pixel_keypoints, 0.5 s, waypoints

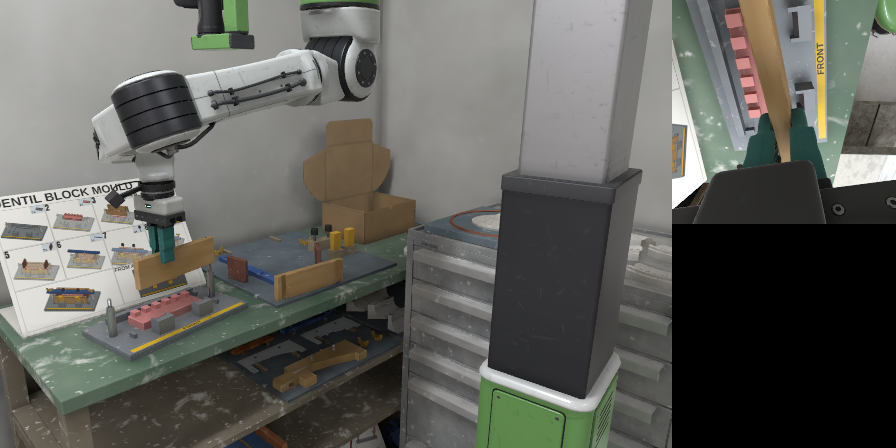R -350 63 1095, 0 96 27, 84 14 -53, 14. Base. Camera 515, 0 -96 -27

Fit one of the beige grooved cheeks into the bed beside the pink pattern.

R319502500321585497327588503 B500500500
